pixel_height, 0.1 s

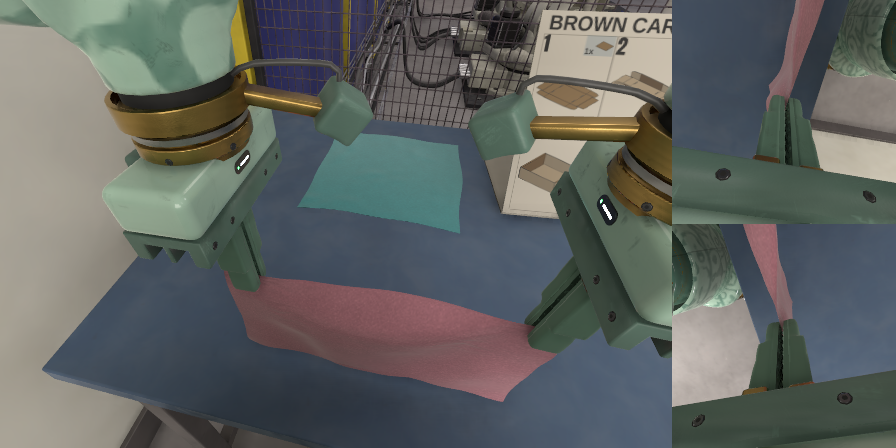R 150 216 116, -6 100 0, 22 1 97, 2. L -73 217 168, 5 100 -2, -23 -1 -97, 2. Base. Head 12 44. Camera 376, 0 70 72, 100 0 0

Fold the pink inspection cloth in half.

R547328160500500500501 L247270159500500500501 B500500500
